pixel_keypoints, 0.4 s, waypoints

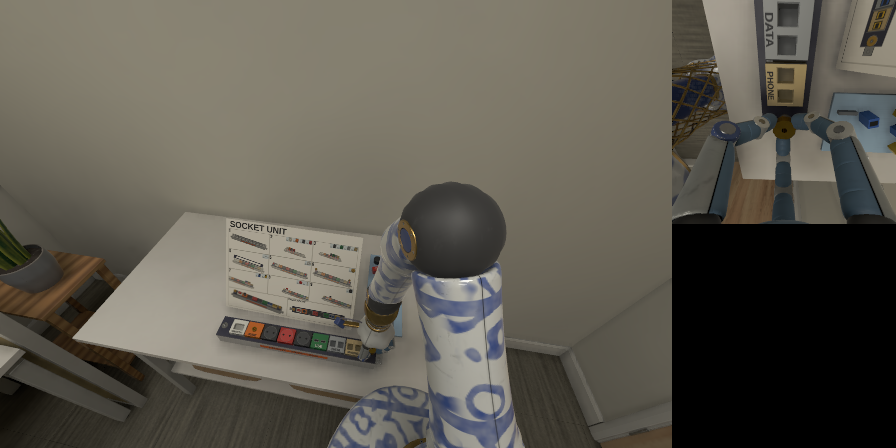R 96 336 727, -1 74 68, 62 -52 58, 20, tips 0 -18 147, 15 9 146, -17 8 146. Base. Camera 812, 0 -73 -69

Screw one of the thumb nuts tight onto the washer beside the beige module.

R539653499529683517539683484t500513494i485492492m516491491 B500500500
